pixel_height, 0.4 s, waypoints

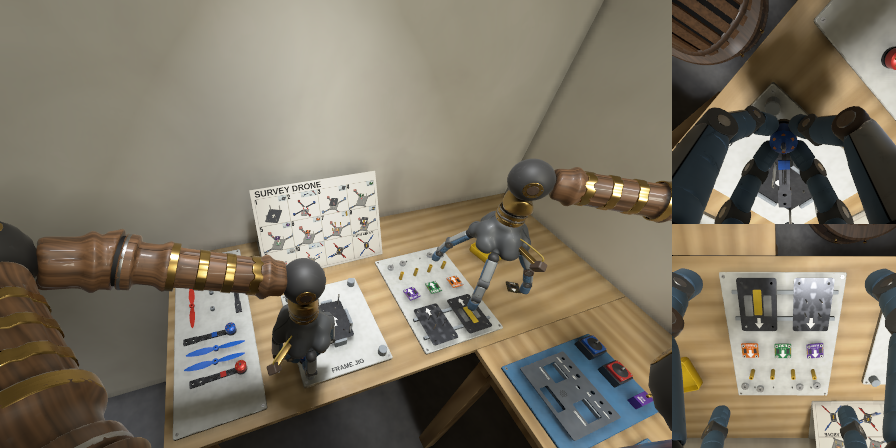R 402 622 521, 0 100 0, -90 0 43, 195, tips 0 -110 179, 109 0 179, 0 109 179, -109 0 179. L -32 749 351, 0 100 -1, -95 0 -32, 22, tips 0 21 178, 21 0 178, 0 -21 178, -20 0 178. Base. Camera 852, 4 68 74, 100 -6 0

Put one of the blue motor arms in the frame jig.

R478270230t500500500m500500500r500500500 L308356103500500500485t500485492i477500487m500523487r521500487 B500500500
